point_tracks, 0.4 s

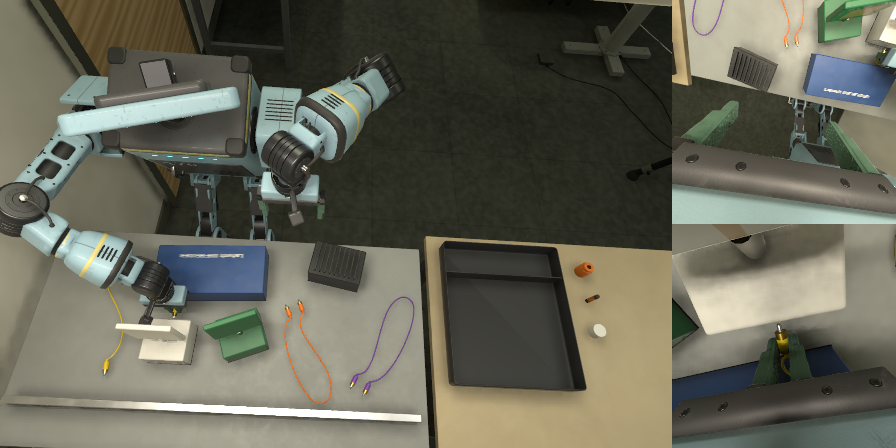R -466 245 1172, -5 52 85, -100 -4 -4, 13. L -96 -28 899, -5 43 90, -100 -6 -3, 110. Base. Camera 1234, 5 -43 -90
0: (161.3, 292.0, 1.070)
1: (179.9, 307.7, 1.173)
2: (168.5, 307.4, 1.171)
10: (289.3, 181.9, 0.791)
11: (262.6, 208.5, 0.897)
12: (321.1, 212.1, 0.901)
base: (0.000, 0.000, 0.000)

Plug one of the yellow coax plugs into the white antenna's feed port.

0: (160.2, 297.1, 1.064)
1: (176.8, 312.4, 1.166)
2: (169.8, 312.1, 1.166)
10: (289.2, 181.8, 0.791)
11: (262.5, 208.5, 0.897)
12: (321.0, 212.0, 0.901)
